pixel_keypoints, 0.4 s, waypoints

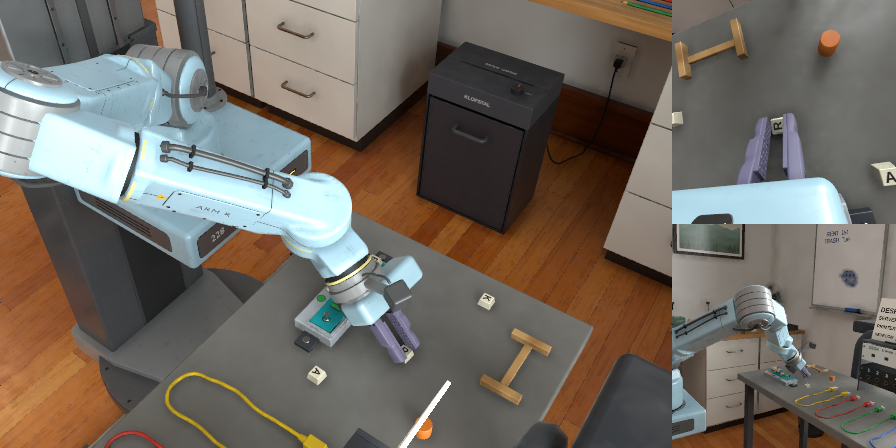R 76 151 840, 52 83 17, -66 53 -53, 15. Camera 1529, 0 -72 -69

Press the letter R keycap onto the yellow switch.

R510521481562643480546662487
